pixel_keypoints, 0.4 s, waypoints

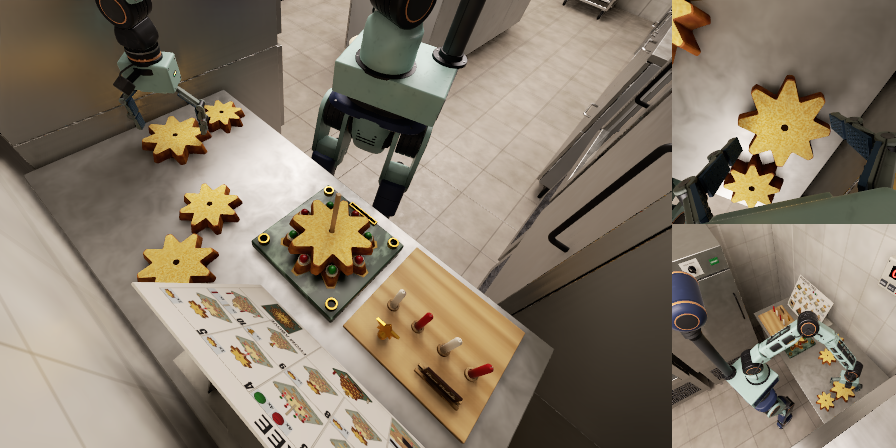R -406 -237 789, -11 56 82, -99 -6 -10, 138. Base. Camera 608, 11 -55 -82

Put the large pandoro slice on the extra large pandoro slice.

R325308532372374527309366528 B500500500
